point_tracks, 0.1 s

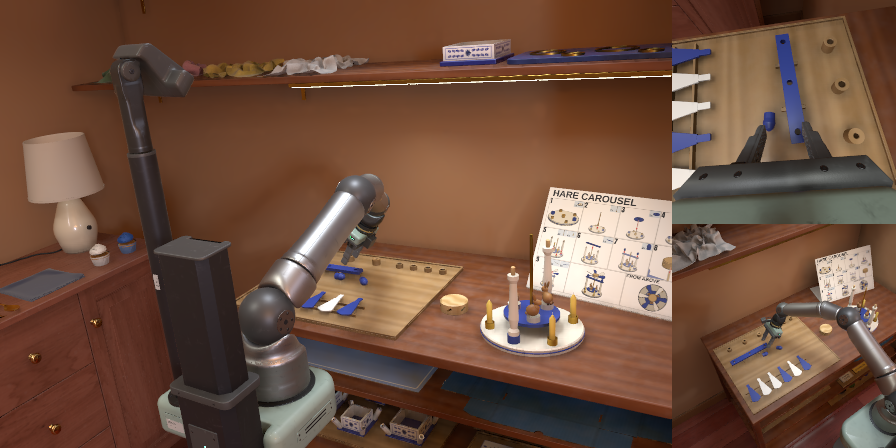R 45 103 1996, -34 74 58, 58 -32 75, 50. Camera 1594, -10 -94 -32
0: (363.2, 227.7, 1.927)
1: (343.1, 260.1, 1.970)
2: (355.6, 251.9, 2.023)

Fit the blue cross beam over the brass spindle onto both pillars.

0: (357.2, 225.2, 1.962)
1: (337.7, 257.7, 2.001)
2: (349.4, 249.8, 2.056)
